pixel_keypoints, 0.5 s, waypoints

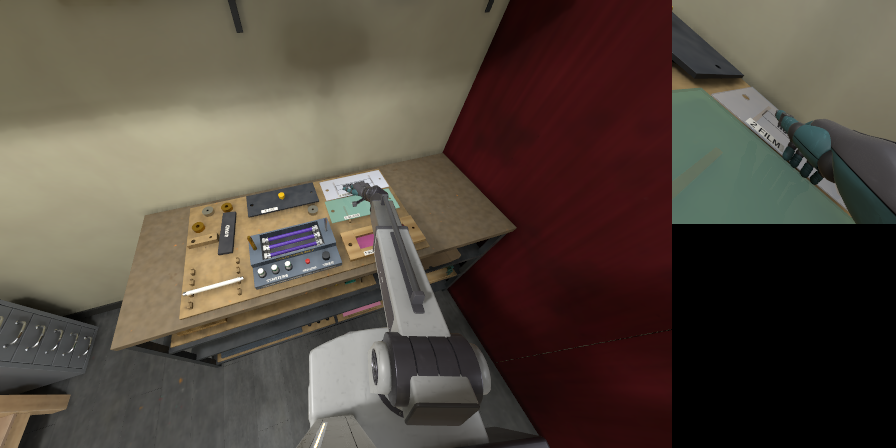R 101 -131 1125, -8 38 92, -32 -88 34, 0, tips 65 96 80, 22 63 102, 5 66 108, -12 60 102, -29 59 101. Base. Camera 1658, 0 -60 -80

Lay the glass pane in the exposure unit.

R524443493521465494519460494t500500500i500500500m500499500r501500500l499503502 B500500500
